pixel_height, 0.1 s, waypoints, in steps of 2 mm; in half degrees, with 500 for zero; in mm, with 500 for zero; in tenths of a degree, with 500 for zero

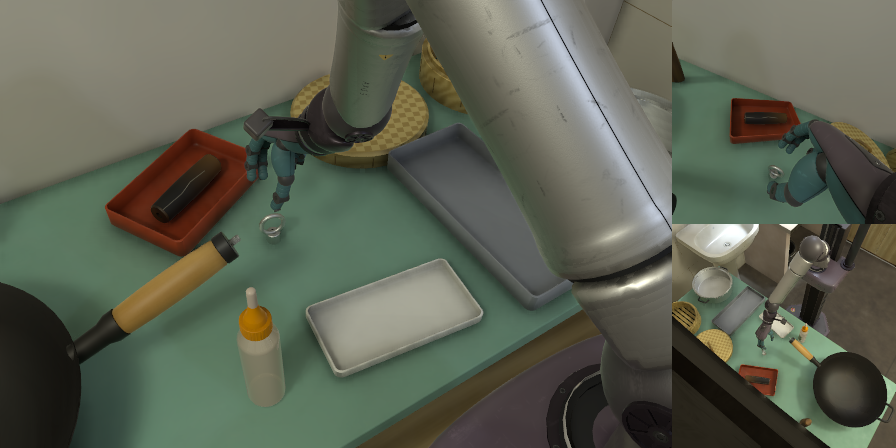R -93 617 633, -26 96 -12, -46 -1 89, 51, tips 15 14 125, 24 80 126, 6 79 125, -10 40 66, -21 39 60. Base. Camera 1620, 0 74 67, 100 -1 0

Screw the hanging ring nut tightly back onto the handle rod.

R267185491513507470501t500499500i500500500m500500500l499500500 B500500500
